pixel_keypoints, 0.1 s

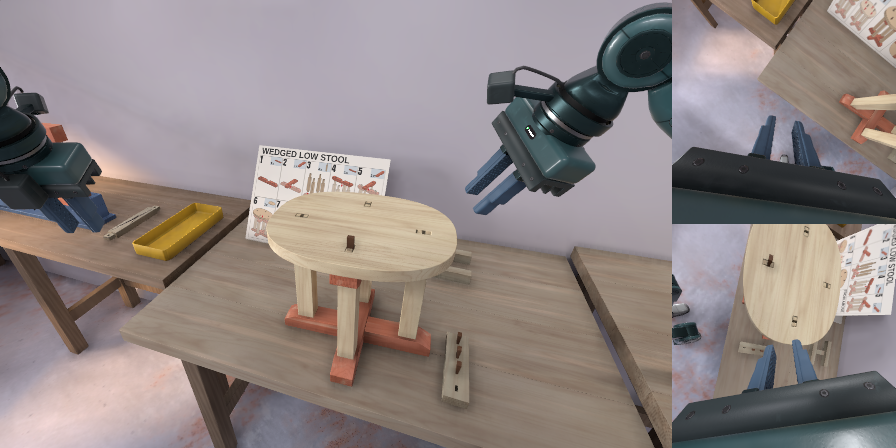R 196 -37 438, -34 55 76, -10 -83 55, 24. L -356 -2 453, -5 62 78, 100 -3 9, 24. Base. Camera 579, 0 -86 -51

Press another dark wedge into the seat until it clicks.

R725419587656529545649494555 L186395500
